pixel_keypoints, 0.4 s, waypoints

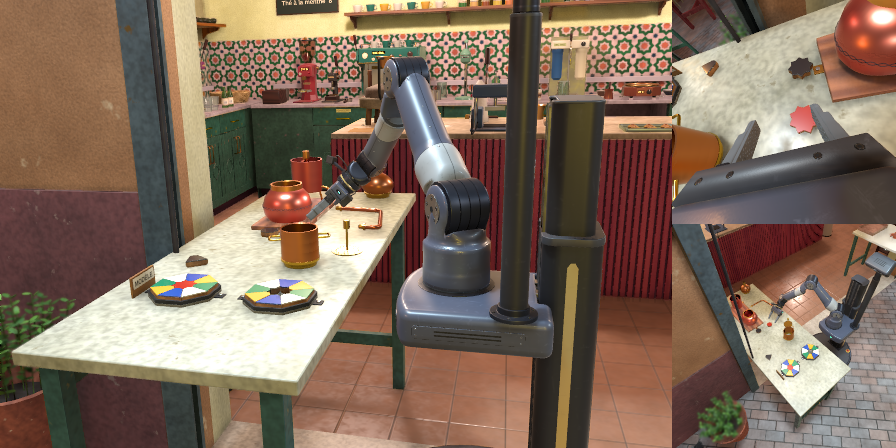R -64 -33 1841, -74 63 23, 13 -21 97, 75. Base. Camera 1337, -3 -96 -26

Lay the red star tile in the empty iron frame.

R509450519477496513478485513 B500500500
